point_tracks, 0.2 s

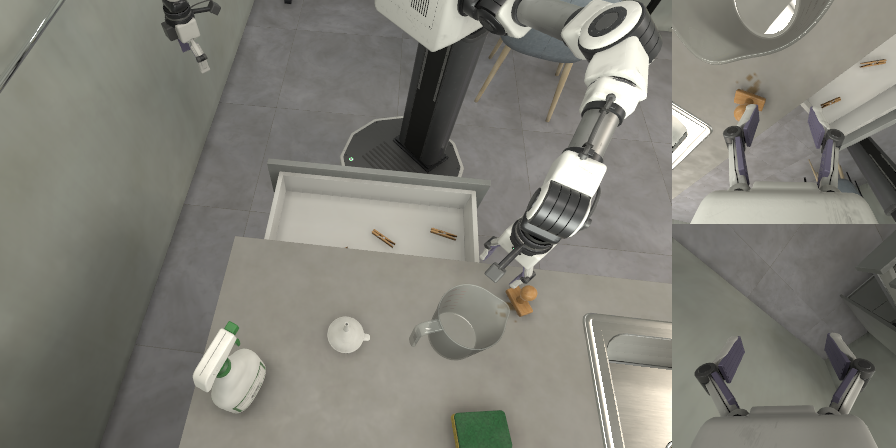R -385 -448 1137, 0 48 88, 62 69 -38, 96. L 323 84 808, -3 48 88, -63 -69 36, 62. Camera 1159, 0 -48 -88
0: (180.3, 19.9, 1.032)
1: (184.5, 48.5, 1.159)
2: (205.2, 71.4, 1.115)
10: (527.7, 238.5, 0.702)
11: (484.9, 251.1, 0.822)
12: (517.5, 281.6, 0.793)

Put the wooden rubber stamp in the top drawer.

0: (180.4, 19.9, 1.032)
1: (184.4, 48.5, 1.159)
2: (205.2, 71.4, 1.115)
10: (557.8, 253.1, 0.694)
11: (510.6, 264.2, 0.814)
12: (544.9, 295.2, 0.784)
